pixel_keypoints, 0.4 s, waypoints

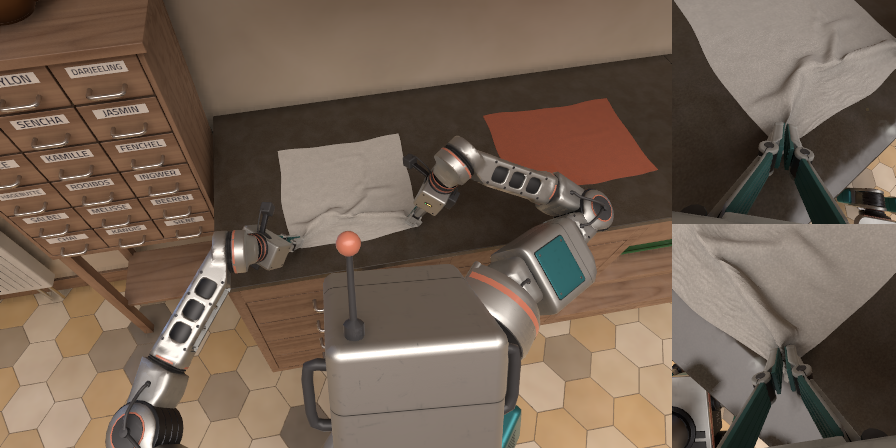R 197 -15 1109, -20 43 88, 47 -74 48, 7. L -99 43 1080, 40 -4 92, 82 46 -34, 2. Camera 942, -3 -55 -83

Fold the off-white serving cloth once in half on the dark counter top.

R599444482574485482578470485 L433523478464519479454511481
